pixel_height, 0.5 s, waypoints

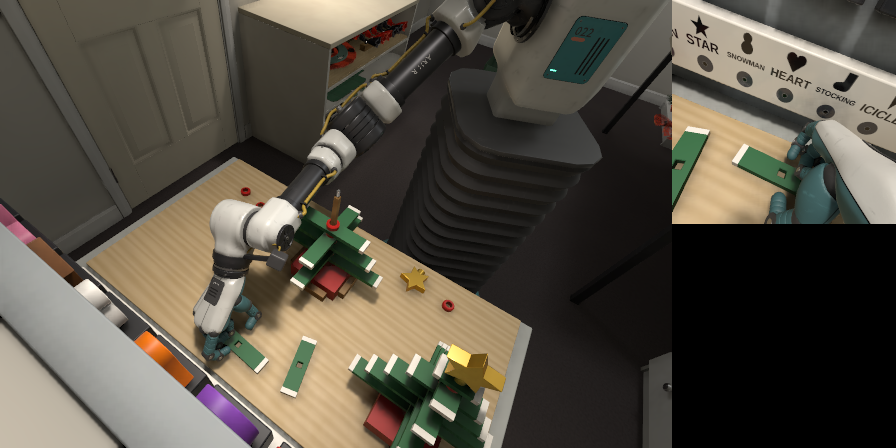R -110 614 218, 28 94 -20, -57 0 -82, 26, tips 16 18 107, 16 74 108, 7 43 74, -10 40 66, -21 39 60. Base. Camera 637, 8 77 64, 99 -11 0

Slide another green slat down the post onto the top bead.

R237347011500502500498t501502499i500499499m500500501r500501500l500500501 B500500500
